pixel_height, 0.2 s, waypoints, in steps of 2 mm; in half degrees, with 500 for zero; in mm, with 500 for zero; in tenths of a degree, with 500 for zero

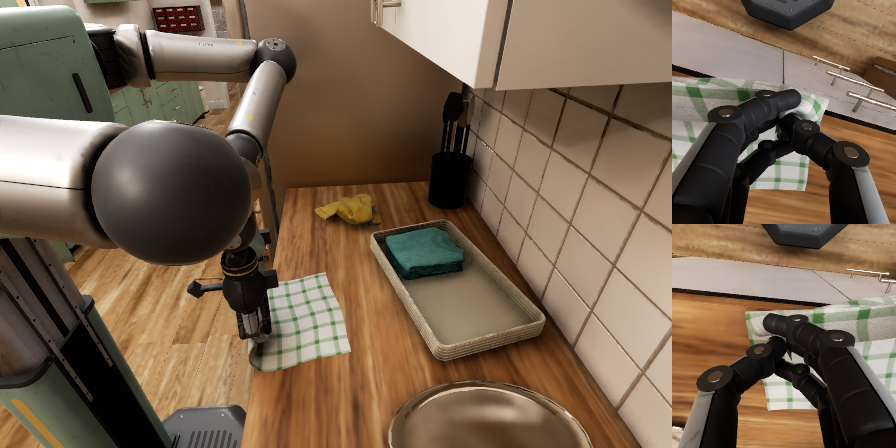R -179 541 467, -1 100 -1, -21 0 98, 0, tips 0 -6 144, 23 -7 143, 0 9 149, -23 -5 144. L -212 551 612, -1 100 0, -26 -1 96, 0, tips 0 5 143, 23 4 143, 0 -12 148, -23 6 143. Base. Camera 1524, -2 55 84, 100 4 0

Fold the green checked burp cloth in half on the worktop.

R258327491500500500500t500510495i500501501m500484494r500499499 L254281485t500488493i500500499m500515494r500500500 B500500500
